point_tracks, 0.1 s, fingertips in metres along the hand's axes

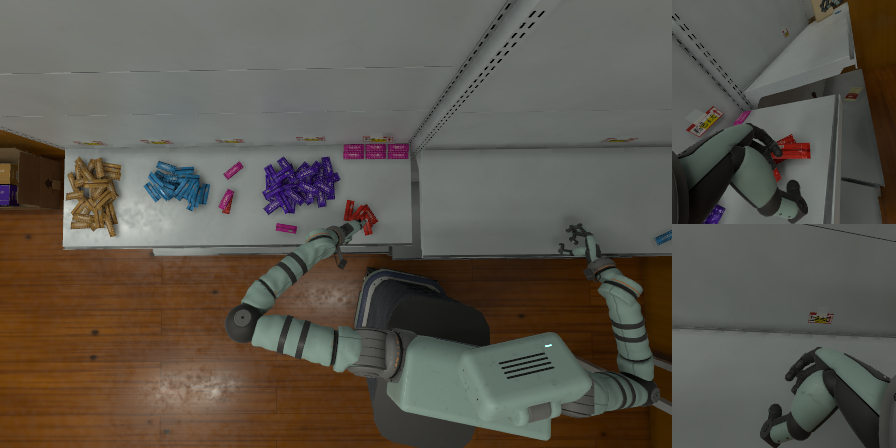R 681 40 1038, -54 -24 81, 44 -89 3, 22, tips 13 15 90, 13 63 92, 5 36 62. L 64 32 1132, 19 21 96, -68 73 -2, 22, tips 13 -15 91, 13 -64 91, 5 -37 62. Base. Camera 1174, -1 -4 -100
0: (608.0, 248.1, 0.941)
1: (558.0, 242.4, 1.037)
2: (564.0, 229.9, 1.038)
3 thumb: (0.013, 0.015, 0.090)
4 index: (0.013, 0.063, 0.092)
5 middle: (0.005, 0.036, 0.062)
10: (349.0, 225.1, 1.017)
11: (350.1, 237.3, 1.132)
12: (358.9, 227.9, 1.133)
13 thumb: (0.013, -0.015, 0.091)
14 index: (0.013, -0.064, 0.091)
15 middle: (0.005, -0.037, 0.062)
base: (0.000, 0.000, 0.000)

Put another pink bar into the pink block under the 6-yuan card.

0: (608.0, 248.1, 0.941)
1: (558.1, 242.5, 1.037)
2: (564.0, 229.9, 1.038)
4 index: (0.013, 0.063, 0.091)
10: (345.4, 227.8, 1.020)
11: (351.0, 241.3, 1.131)
12: (358.5, 230.8, 1.132)
14 index: (0.014, -0.064, 0.092)
15 middle: (0.005, -0.037, 0.063)
